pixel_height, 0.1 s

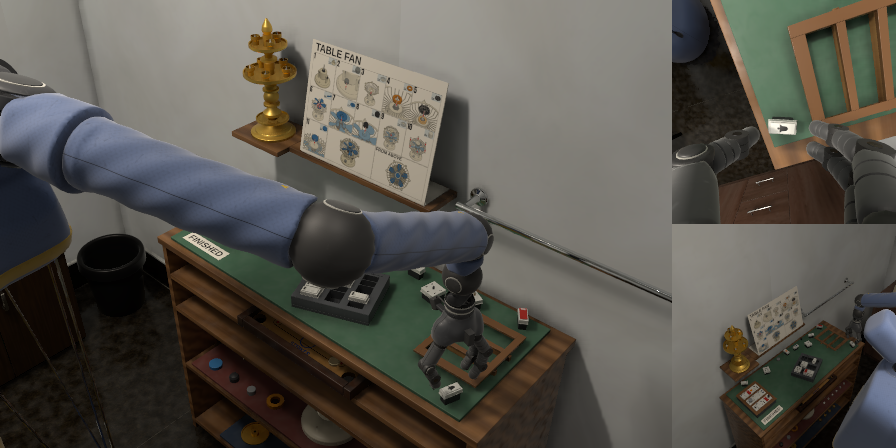R 235 1150 1128, 1 100 1, 90 -2 44, 63, tips 0 -44 177, 15 42 178, -15 42 178. Base. Camera 1238, -1 56 83, 100 1 0

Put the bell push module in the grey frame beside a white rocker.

R451372087500499500499t500500500i500500500m500500500 B500500500
